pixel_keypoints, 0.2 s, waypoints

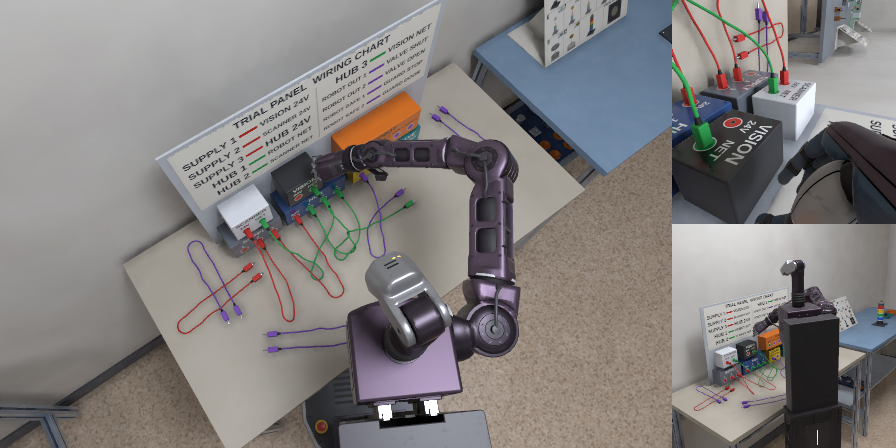R -39 -155 1216, -38 -34 86, -80 59 -12, 17, tips 13 19 104, 12 60 105, 5 36 62, -8 34 55, -18 33 50. Base. Camera 1322, -1 -38 -92

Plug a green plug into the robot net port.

R504428502490406501480416502t501500500i500500500m500500500r500500500l501500499 B500500500
